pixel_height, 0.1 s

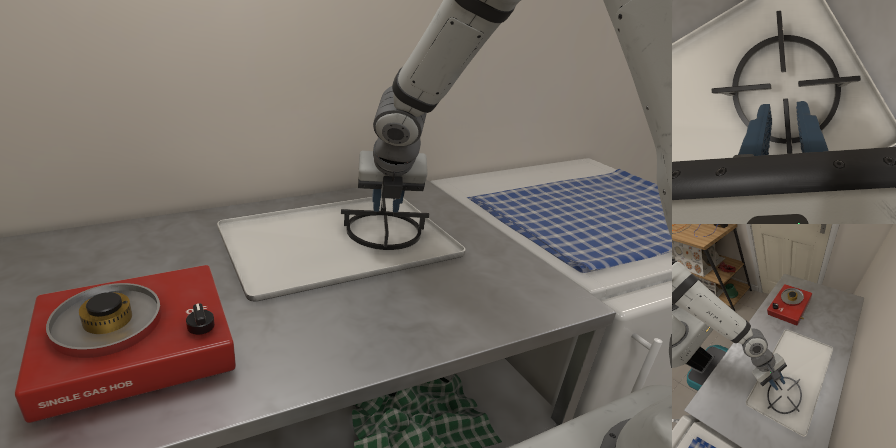R 103 383 807, 2 87 49, 100 0 -4, 24. Camera 464, 1 47 88, 100 -3 0

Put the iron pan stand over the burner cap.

R385204078500500500500
